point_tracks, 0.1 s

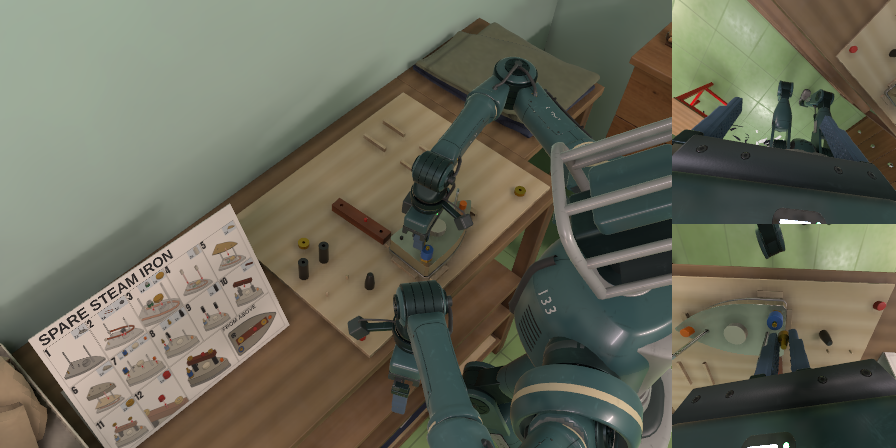R 173 32 1528, -1 61 79, -49 69 -53, 15. L 115 237 1199, 0 61 79, 30 -76 58, 110. Base. Camera 1361, 0 -61 -79
0: (426.7, 201.3, 1.433)
1: (424.2, 232.7, 1.538)
2: (416.7, 244.7, 1.519)
10: (413.9, 334.9, 1.104)
11: (417.3, 337.5, 1.237)
12: (397.0, 408.8, 1.162)
base: (0.000, 0.000, 0.000)

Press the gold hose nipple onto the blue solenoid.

0: (427.2, 202.2, 1.438)
1: (423.3, 235.9, 1.539)
2: (419.0, 242.8, 1.528)
10: (413.7, 334.9, 1.104)
11: (417.1, 337.5, 1.237)
12: (396.8, 408.8, 1.161)
